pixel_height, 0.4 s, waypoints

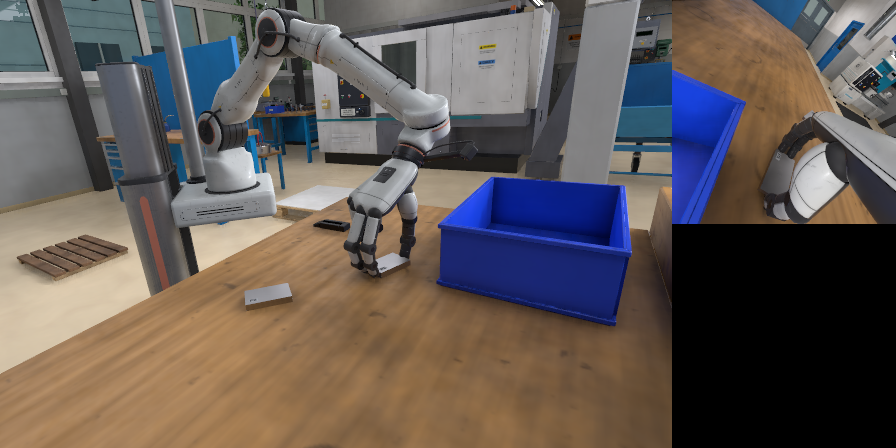R 79 326 671, -1 100 0, -81 -1 -59, 74, tips 21 17 177, 33 113 178, 9 113 177, -14 57 88, -30 57 79. Camera 346, -2 34 94, 100 7 0

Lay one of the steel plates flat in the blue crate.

R385248043499500502485t503534495i499483498m500485497r500501495l500501496
